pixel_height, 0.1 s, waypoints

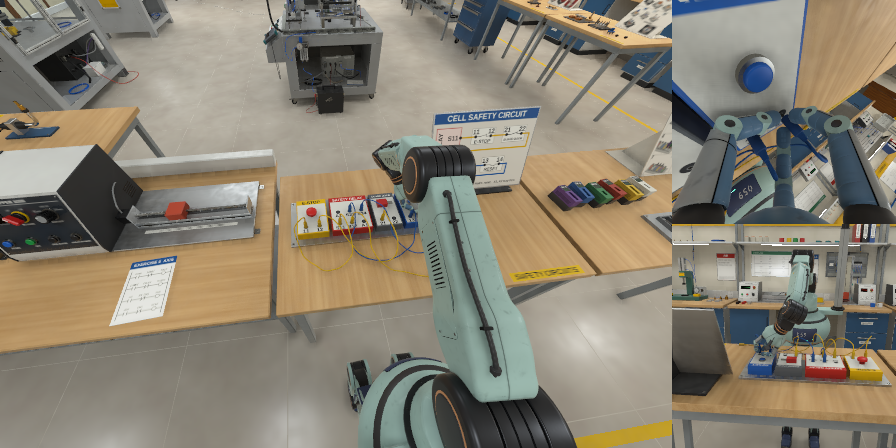R 315 651 529, 59 74 -33, 63 -68 -38, 14, tips 0 -13 144, 14 7 146, -14 7 146. Base. Camera 716, 0 81 58, 100 0 0

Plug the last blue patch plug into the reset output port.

R420210067509500515518t500486503i506505501m495503501 B500500500
